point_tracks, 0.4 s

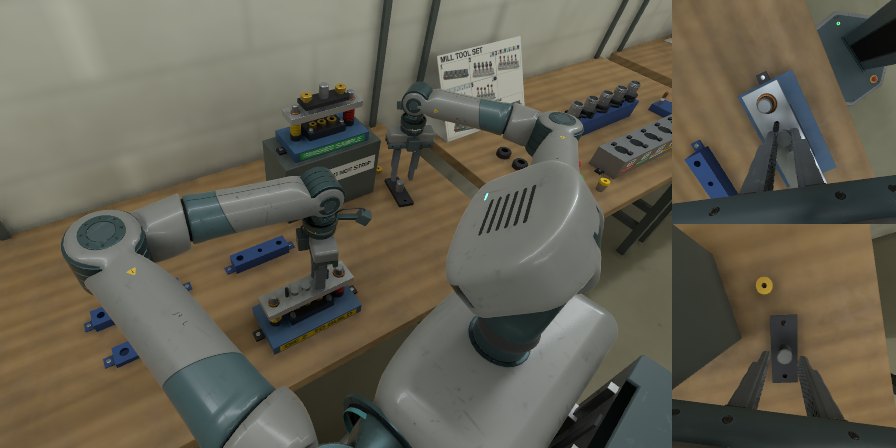R 203 -148 1248, -4 69 72, 99 -6 11, 42. L -39 121 905, -5 69 73, 23 72 -66, 21. Base. Camera 862, 5 -69 -72
0: (407.7, 142.2, 1.161)
1: (391.1, 175.2, 1.244)
2: (410.9, 174.3, 1.251)
10: (318.3, 242.3, 0.817)
11: (319.2, 285.0, 0.891)
12: (315.4, 270.1, 0.918)
base: (0.000, 0.000, 0.000)

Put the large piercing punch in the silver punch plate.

0: (406.6, 147.7, 1.176)
1: (390.2, 179.9, 1.259)
2: (409.8, 179.1, 1.266)
10: (318.5, 242.6, 0.818)
11: (320.1, 288.1, 0.886)
12: (315.0, 267.8, 0.924)
